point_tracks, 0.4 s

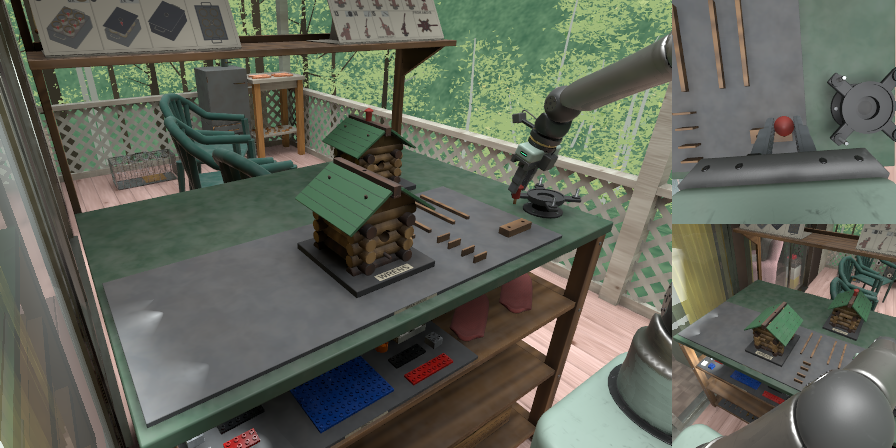R 458 -95 1078, -17 74 65, 83 -25 50, 27. Camera 504, 0 -90 -44
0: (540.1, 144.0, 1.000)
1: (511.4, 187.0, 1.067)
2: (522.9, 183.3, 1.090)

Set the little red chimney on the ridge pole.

0: (514.5, 131.4, 0.953)
1: (487.4, 176.9, 1.022)
2: (497.6, 173.9, 1.040)
